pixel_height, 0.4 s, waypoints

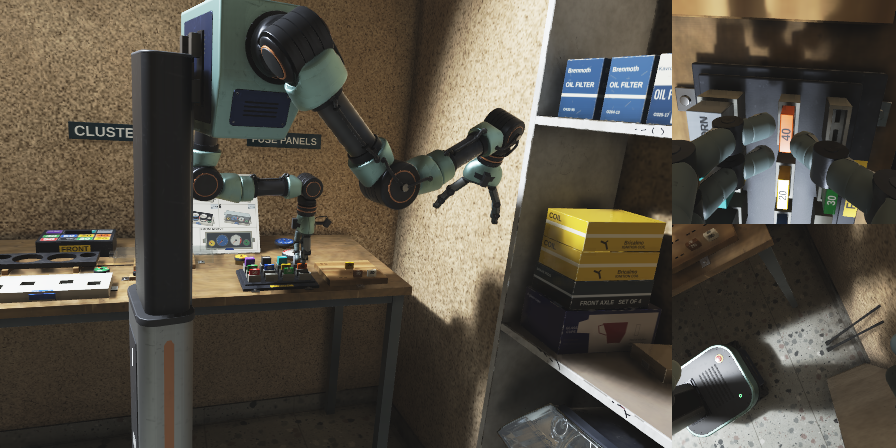R 348 244 1239, -12 90 42, 99 15 -3, 126, tips 0 -75 146, 12 74 147, -12 74 147. L -70 489 1504, -3 100 8, 31 9 -95, 9, tips 0 12 143, 12 -13 146, -12 -13 146. Base. Camera 561, 2 24 97, 100 -7 0

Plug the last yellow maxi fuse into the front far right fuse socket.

R466209316 L342249088492500497507t500505502i500497501m500496501
